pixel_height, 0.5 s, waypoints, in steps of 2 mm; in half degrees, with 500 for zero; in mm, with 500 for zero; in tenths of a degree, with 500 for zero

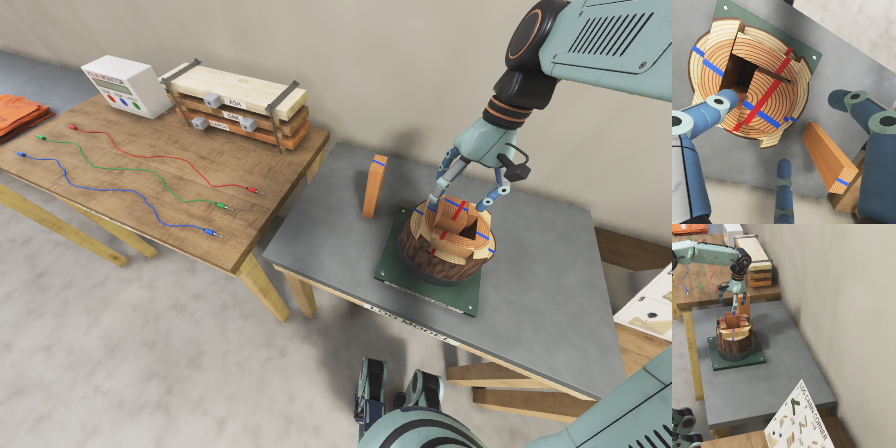R 237 365 317, -14 98 -16, -88 -5 46, 101, tips 0 -57 146, 48 28 147, -53 31 146. Base. Camera 1417, 0 83 56, 100 0 0

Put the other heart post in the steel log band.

R398157522536493537499t500500500i501500500m503497500
